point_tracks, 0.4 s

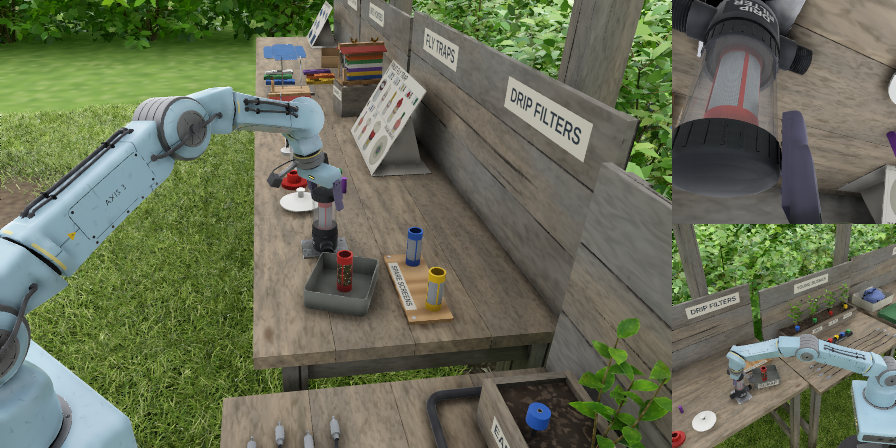R -46 -68 1213, 15 78 61, -71 -34 62, 69. Camera 669, 1 -87 -49
0: (305.9, 149.0, 1.140)
1: (328.9, 199.7, 1.185)
2: (302.5, 188.0, 1.240)

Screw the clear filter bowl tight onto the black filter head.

0: (308.0, 153.7, 1.115)
1: (329.4, 197.7, 1.193)
2: (290.5, 197.8, 1.193)
